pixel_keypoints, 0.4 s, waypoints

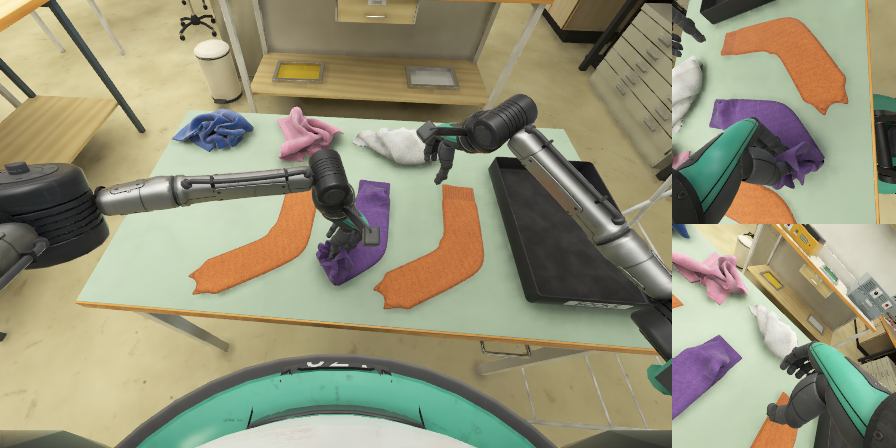R 218 -126 620, 0 55 84, -7 -84 54, 54, tips 15 12 124, 21 81 126, 4 81 125, -13 82 122, -28 84 109. L 3 61 583, -38 69 62, -75 16 -64, 0, tips 14 -38 125, 21 -51 126, 2 -50 125, -13 -47 122, -28 -49 110. Base. Head 0 54. Camera 1371, 0 -54 -84

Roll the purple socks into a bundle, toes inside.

R615345500t500499500i500501500m499500500r500500500l500500500 L533480537501543521508540522t507457476i497525487m504512494r500500500l500500500 B500500500
